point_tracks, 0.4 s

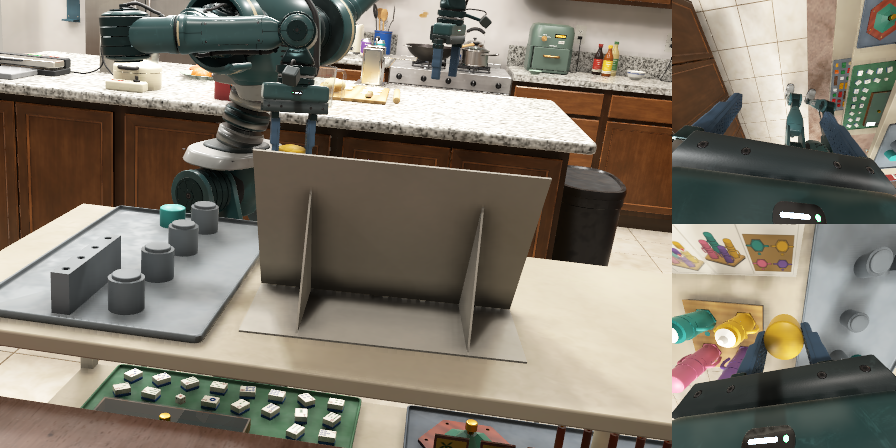R -77 -119 1338, -7 98 16, -98 -4 -19, 46. L 272 -377 1934, -8 95 29, -47 22 -86, 110. Base. Camera 494, 8 -95 -29
0: (294.6, 83.8, 1.319)
1: (309.3, 155.1, 1.345)
2: (271.4, 153.0, 1.332)
10: (449.6, 22.7, 1.899)
11: (434.3, 73.6, 1.879)
12: (452.4, 70.7, 1.990)
base: (0.000, 0.000, 0.000)

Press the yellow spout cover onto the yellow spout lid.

0: (348.4, 86.8, 1.342)
1: (359.4, 156.6, 1.367)
2: (327.9, 155.0, 1.356)
10: (449.6, 22.8, 1.900)
11: (434.3, 73.6, 1.879)
12: (452.4, 70.7, 1.990)
